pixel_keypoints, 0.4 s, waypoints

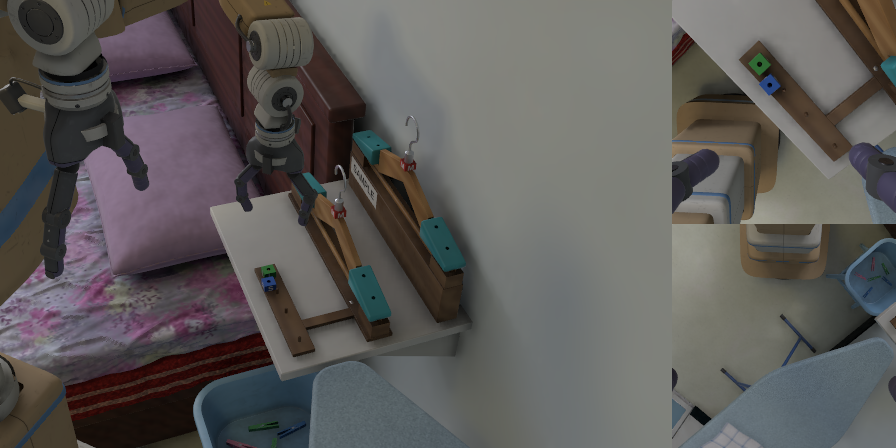R -239 -6 863, -5 76 65, 40 -59 71, 126, tips 0 -74 146, 0 74 147. L -100 -21 1395, -5 76 65, 95 24 -21, 80, tips 0 48 146, 0 -48 146. Base. Camera 1108, 4 -75 -65

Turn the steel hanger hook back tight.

done
